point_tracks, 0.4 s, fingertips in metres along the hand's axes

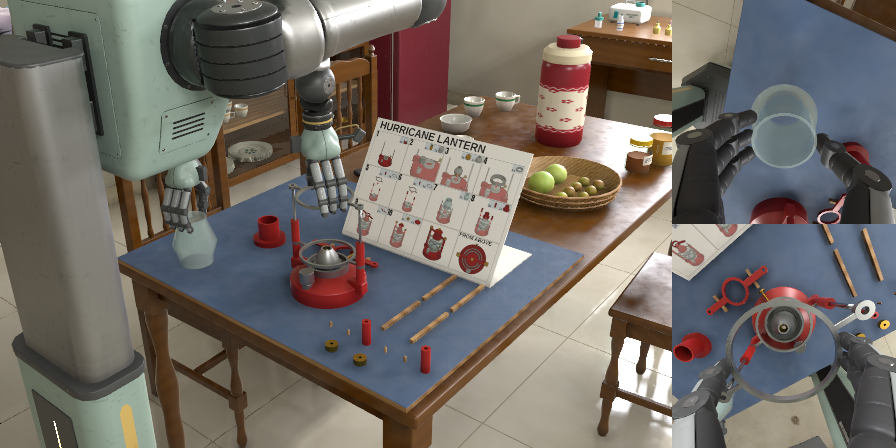R -29 -62 1535, 5 89 45, 34 40 -85, 114, tips 0 -67 145, 23 64 147, 0 66 147, -23 85 142. L -331 -15 1714, 3 90 44, 44 -41 80, 64, tips 0 42 145, 23 -37 147, 0 -40 146, -23 -39 147. Base. Camera 863, -3 -90 -44
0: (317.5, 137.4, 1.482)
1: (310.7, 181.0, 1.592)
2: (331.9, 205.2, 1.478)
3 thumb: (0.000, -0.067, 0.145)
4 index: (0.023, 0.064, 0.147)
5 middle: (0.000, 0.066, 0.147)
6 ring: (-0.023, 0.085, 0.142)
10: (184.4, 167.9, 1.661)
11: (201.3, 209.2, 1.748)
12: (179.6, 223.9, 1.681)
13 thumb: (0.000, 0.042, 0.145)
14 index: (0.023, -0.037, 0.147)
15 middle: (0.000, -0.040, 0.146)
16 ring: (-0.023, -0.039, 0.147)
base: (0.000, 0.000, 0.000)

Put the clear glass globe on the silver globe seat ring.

0: (317.6, 140.7, 1.485)
1: (311.9, 185.1, 1.589)
2: (330.7, 206.9, 1.488)
3 thumb: (0.000, -0.052, 0.149)
4 index: (0.023, 0.054, 0.150)
5 middle: (0.000, 0.052, 0.149)
6 ring: (-0.023, 0.081, 0.144)
10: (184.4, 167.9, 1.661)
11: (199.0, 210.7, 1.741)
12: (181.9, 222.4, 1.688)
13 thumb: (0.000, 0.029, 0.143)
14 index: (0.023, -0.031, 0.146)
15 middle: (0.000, -0.032, 0.146)
16 ring: (-0.023, -0.032, 0.146)
